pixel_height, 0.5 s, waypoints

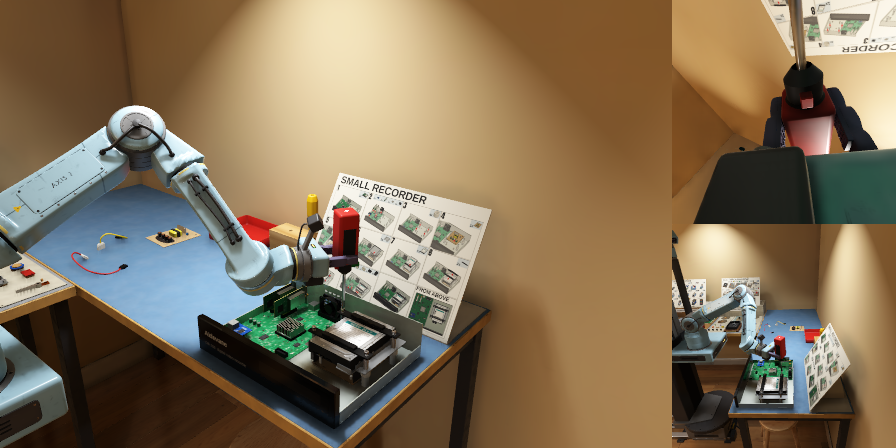R 35 451 958, 93 5 35, -35 -1 94, 41. Base. Camera 656, 1 37 93, 100 -2 0

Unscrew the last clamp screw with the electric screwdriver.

R349260198498500501491
